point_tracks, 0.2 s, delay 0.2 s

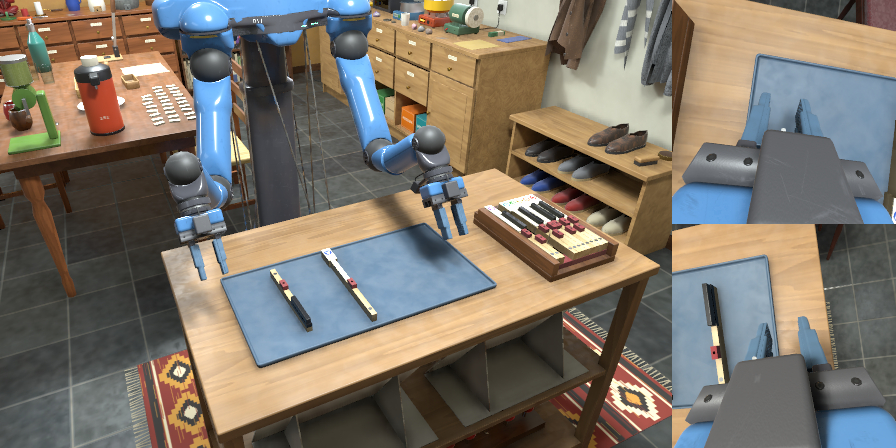R -254 99 1087, 29 95 -5, -90 25 -37, 34. L 278 19 1226, 27 96 -6, -92 23 -32, 34. Base. Camera 775, -2 -85 -52
0: (196.3, 215.4, 1.094)
1: (225.2, 266.9, 1.097)
2: (199.4, 274.4, 1.077)
10: (439.6, 182.1, 1.233)
11: (444.1, 234.0, 1.218)
12: (463.4, 228.6, 1.235)
base: (0.000, 0.000, 0.000)

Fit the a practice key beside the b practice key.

0: (196.3, 215.4, 1.094)
1: (225.1, 266.9, 1.097)
2: (199.4, 274.4, 1.077)
10: (401.4, 189.7, 1.207)
11: (405.4, 242.8, 1.191)
12: (425.7, 237.2, 1.208)
